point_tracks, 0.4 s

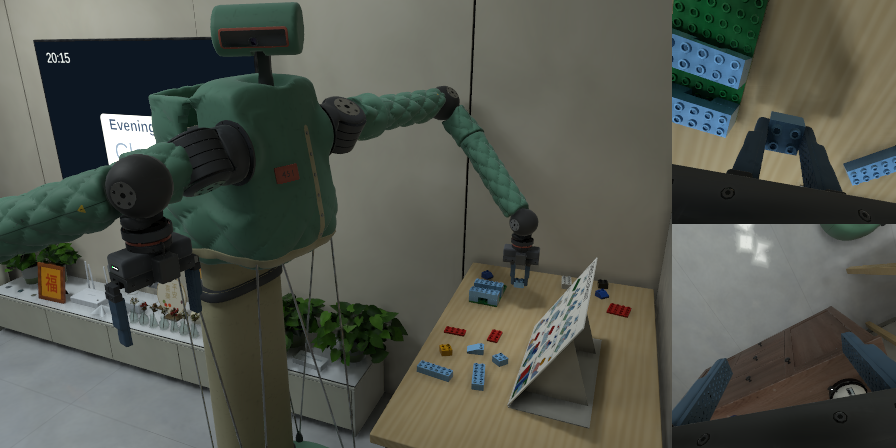R -260 143 868, 4 93 35, 65 -29 70, 110. L 608 189 1928, 4 93 35, 94 9 -34, 30. Base. Camera 970, -4 -93 -35
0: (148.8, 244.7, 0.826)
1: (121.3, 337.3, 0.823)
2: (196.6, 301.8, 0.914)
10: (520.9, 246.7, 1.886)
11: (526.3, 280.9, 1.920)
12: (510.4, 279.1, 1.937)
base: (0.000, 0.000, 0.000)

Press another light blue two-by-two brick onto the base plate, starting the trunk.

0: (149.7, 245.1, 0.825)
1: (122.1, 337.7, 0.822)
2: (197.3, 302.2, 0.913)
10: (500.3, 237.7, 1.986)
11: (504.1, 270.4, 2.020)
12: (492.1, 268.6, 2.037)
